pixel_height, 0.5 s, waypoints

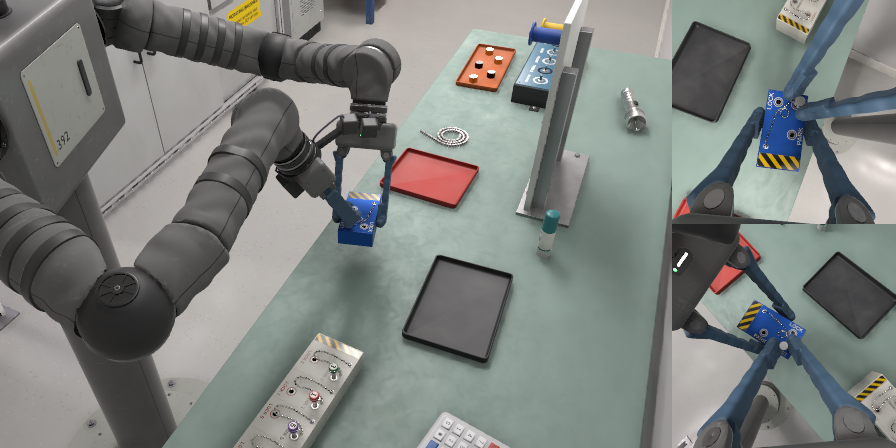R 0 660 802, 44 86 24, 48 -1 -87, 12. L 23 691 832, -10 87 -49, -98 0 19, 59. Camera 792, -2 65 76, 100 3 0

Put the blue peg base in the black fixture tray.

R346213130500500500512 L359213104500500500491
